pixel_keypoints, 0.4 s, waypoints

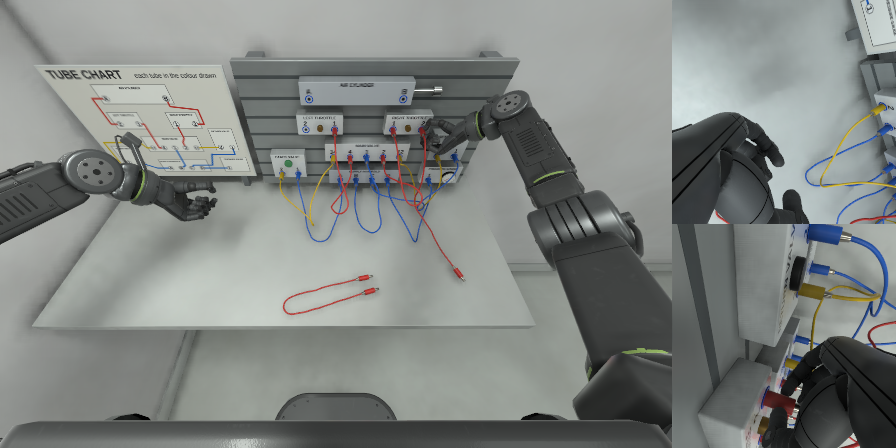R 221 -240 665, -85 -40 34, -2 67 75, 6, tips 14 26 90, 15 52 92, 5 37 58, -9 34 51, -18 34 46. L -255 -61 550, 91 -10 41, 32 -49 -81, 14, tips 14 -21 90, 14 -58 92, 5 -37 62, -8 -34 56, -18 -33 50. Base. Head 0 52. Camera 613, 0 -62 -79

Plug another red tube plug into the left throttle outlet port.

R642391475594361471591380482t500494501i499507500m500500504r500500504l501499502 L375485539435500529433499524t500500501i500500500m500500500r500500501l501500499 B500500500 E500499
